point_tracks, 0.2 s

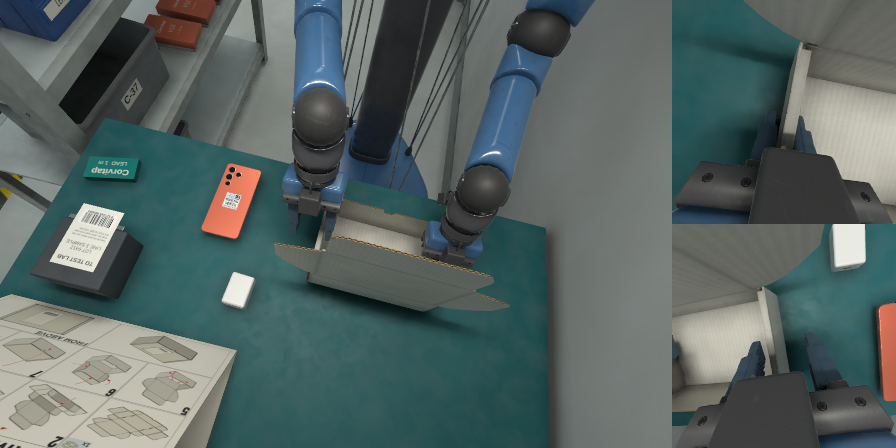R -43 7 631, -10 67 73, -98 -21 6, 52. L 192 105 698, -18 72 67, -97 -23 -1, 20. Base. Camera 687, 10 -38 -92
0: (315.0, 175.7, 0.543)
1: (330.5, 230.9, 0.629)
2: (292.0, 222.7, 0.633)
10: (454.8, 233.7, 0.617)
11: (420.8, 272.9, 0.698)
12: (440.0, 277.6, 0.698)
base: (0.000, 0.000, 0.000)

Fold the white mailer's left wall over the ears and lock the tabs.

0: (287.3, 166.1, 0.529)
1: (317.5, 219.6, 0.621)
2: (266.0, 209.7, 0.629)
10: (454.4, 235.8, 0.621)
11: (420.3, 274.7, 0.701)
12: (439.4, 279.4, 0.702)
